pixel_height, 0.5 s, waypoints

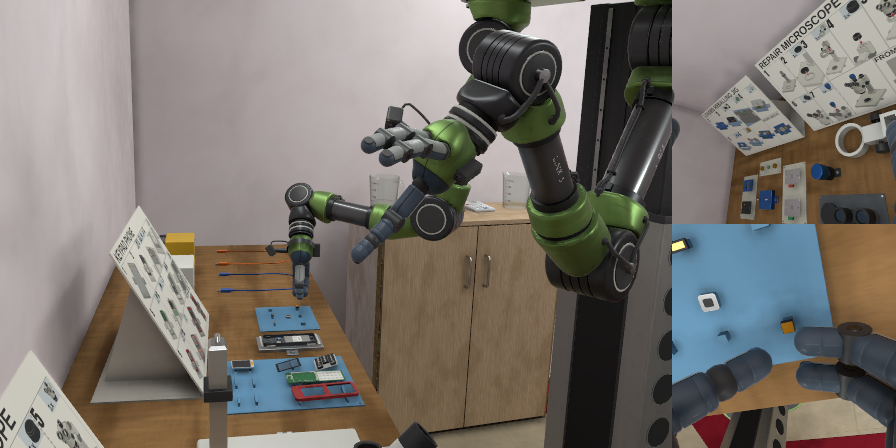R -72 522 1578, 0 100 -8, -2 8 100, 12, tips 0 -15 130, 12 14 131, -12 14 131. L 40 125 687, -69 37 -62, -8 81 58, 126, tips 0 75 145, 12 -74 147, -12 -74 147. Base. Camera 557, 1 21 98, 100 -3 0

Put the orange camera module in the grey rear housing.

R299305012501500500501t500500500i500500500m500500500 L371203432 B500500500
